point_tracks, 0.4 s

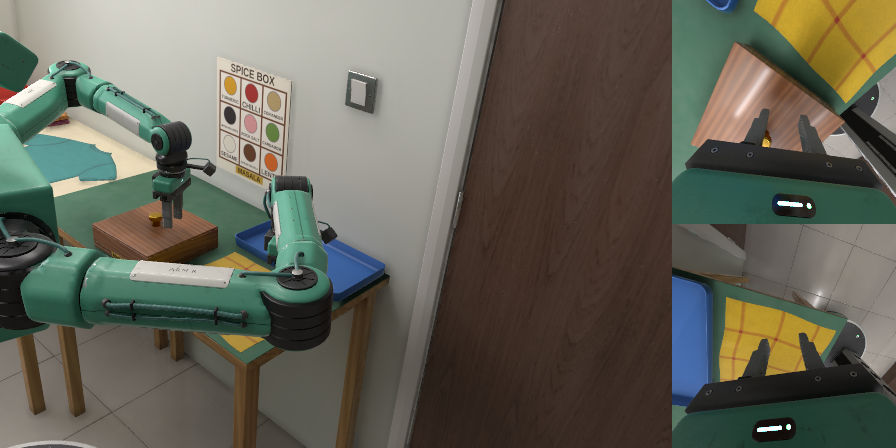R -109 125 1263, -10 89 45, -25 42 -87, 44. L -403 -14 1472, -11 88 45, -21 43 -88, 44. Camera 814, 10 -88 -46
0: (286.9, 232.2, 1.209)
1: (288.3, 274.6, 1.291)
2: (278.6, 289.7, 1.235)
10: (171.1, 172.6, 1.418)
11: (166.1, 222.9, 1.444)
12: (177.7, 212.1, 1.500)

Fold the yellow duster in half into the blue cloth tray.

0: (286.2, 245.5, 1.222)
1: (291.4, 287.6, 1.302)
2: (274.3, 300.8, 1.252)
10: (187.4, 184.6, 1.392)
11: (178.5, 234.6, 1.420)
12: (196.5, 225.2, 1.471)
